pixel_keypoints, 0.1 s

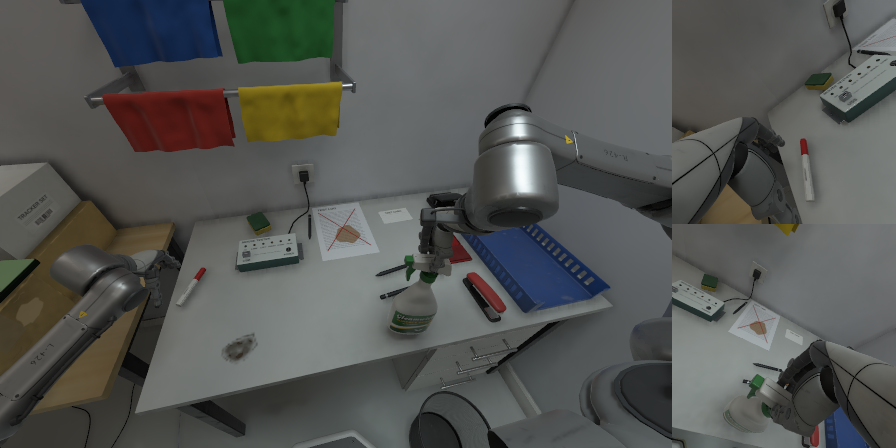R 188 71 484, 0 84 55, 4 -55 84, 19, tips 16 33 133, 25 68 136, 6 69 135, -11 69 131. L -459 159 669, 0 73 68, 20 67 -72, 104, tips 9 10 133, 25 -112 135, 6 -113 135, -11 -113 131. Base. Head -11 43. Camera 1413, 0 -73 -68

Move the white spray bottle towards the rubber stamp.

R611466482597553497593541473t502526490i497482494m500491496r500497499 L309543500 B500500500
